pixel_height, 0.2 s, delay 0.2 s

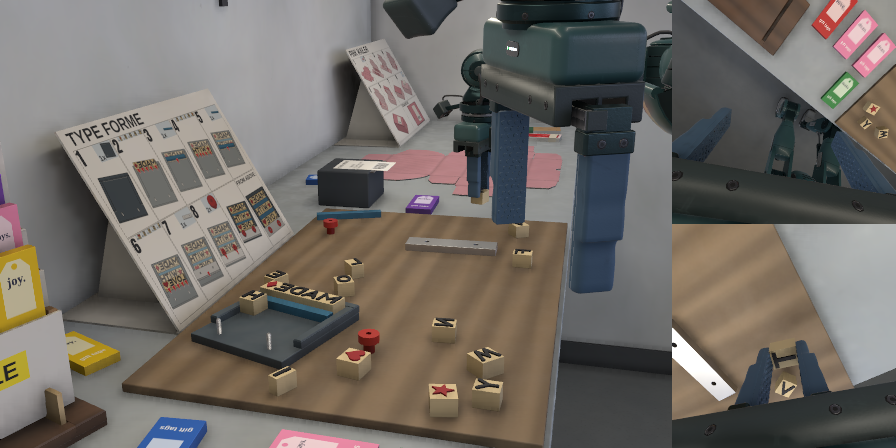R 241 348 1304, 1 100 0, 57 -1 82, 27. L 118 142 425, 0 100 0, -14 0 99, 110. Base. Camera 430, -1 30 95, 100 3 0

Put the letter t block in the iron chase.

R442194094499423500491 L543231289 B500500500
